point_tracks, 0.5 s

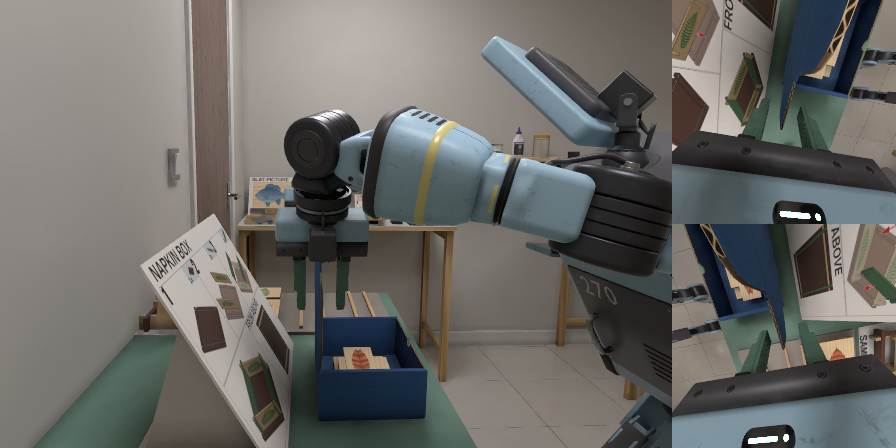R -43 53 930, 1 99 -12, -100 0 -7, 40. L -20 98 641, -3 92 40, 100 1 5, 40. Base. Camera 387, 1 -99 -15
0: (312.5, 189.0, 0.944)
1: (328.2, 250.7, 0.932)
2: (296.9, 250.8, 0.928)
10: (321.3, 213.2, 0.593)
11: (342.6, 297.4, 0.642)
12: (297.1, 297.4, 0.639)
base: (0.000, 0.000, 0.000)

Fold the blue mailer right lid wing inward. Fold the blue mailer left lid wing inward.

0: (312.8, 194.9, 0.944)
1: (328.6, 256.7, 0.932)
2: (297.2, 256.8, 0.927)
10: (321.1, 221.5, 0.598)
11: (342.1, 304.3, 0.647)
12: (297.0, 304.4, 0.644)
